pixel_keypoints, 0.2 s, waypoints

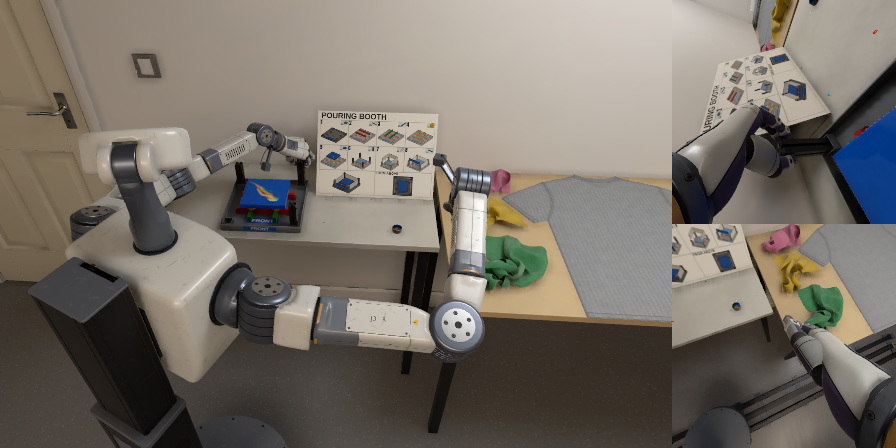R 245 22 1196, -53 63 56, 68 -7 73, 28, tips 55 104 74, 27 141 101, 4 153 102, -18 145 98, -40 123 85. L -124 -216 1691, 7 28 96, -100 0 7, 18, tips 14 -28 125, 24 -61 125, 6 -62 125, -10 -43 56, -22 -42 51. Base. Camera 1846, -1 -76 -65

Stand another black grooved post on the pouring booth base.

R628465500590513498602510503i500503496m500499501r500500500 L459387501461409501468409502t505481495i498509497m499508497r500500500l500500500 B500500500
